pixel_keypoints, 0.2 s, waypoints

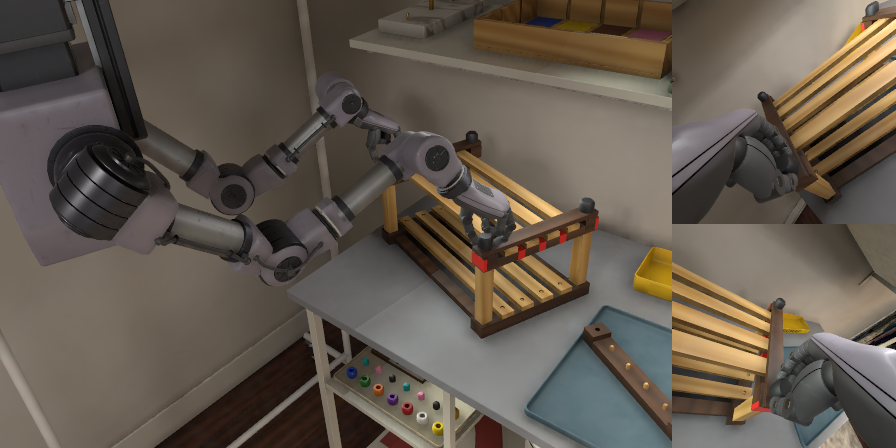R 282 26 1190, 10 84 53, 99 -11 -2, 21, tips 15 29 124, 22 65 125, 5 66 125, -11 41 59, -27 38 54. L 120 -154 1503, 11 84 53, -91 29 -28, 22, tips 14 -29 124, 22 -65 125, 5 -65 125, -11 -40 59, -27 -38 54. Base. Camera 924, -11 -84 -54

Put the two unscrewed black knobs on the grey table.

R648437499641523495651514504t501518495i499490497m500491497r500501499l500501498 L545333499546407498552400501t503483495i499510497m500509497r500499498l500499499 B500500500
